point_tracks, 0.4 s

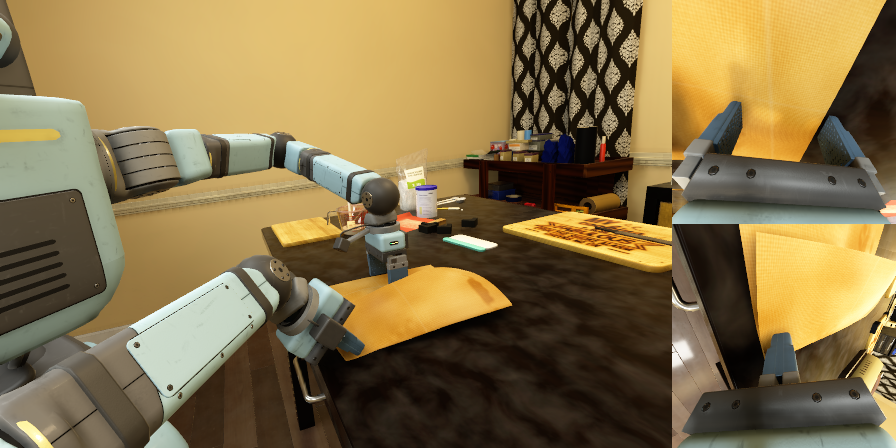R 21 175 504, 66 57 49, 57 -81 17, 0. L 109 112 725, 11 97 22, -27 -18 94, 94. Camera 310, -10 -96 -24
0: (290.6, 304.4, 0.445)
1: (345.5, 346.7, 0.502)
2: (353.0, 335.0, 0.506)
10: (381.6, 221.0, 0.699)
11: (375.9, 267.4, 0.779)
12: (398.2, 285.0, 0.671)

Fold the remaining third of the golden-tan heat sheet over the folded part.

0: (293.7, 309.4, 0.447)
1: (347.3, 352.0, 0.504)
2: (354.9, 340.4, 0.507)
10: (382.5, 220.4, 0.698)
11: (379.3, 271.3, 0.766)
12: (402.1, 283.3, 0.656)
